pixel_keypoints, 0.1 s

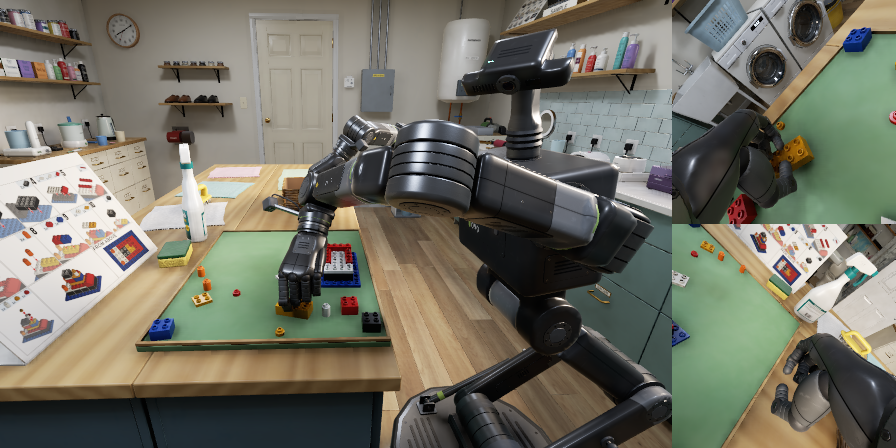R -43 -72 975, -5 94 34, -98 2 -21, 5, tips 17 32 106, 18 62 107, 6 43 74, -10 40 66, -22 39 59. L -76 154 626, -2 95 32, 25 -30 92, 7, tips 17 -31 106, 18 -63 108, 6 -44 68, -10 -40 60, -21 -40 55. Base. Camera 392, 1 -94 -35

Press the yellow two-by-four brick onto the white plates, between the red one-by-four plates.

R486401500487462499481462501t500500500i500500500m500500500r500500500l500500500 L458534502461618496457626507t501494497i501509496m500500497r500499497l500500498 B500500500
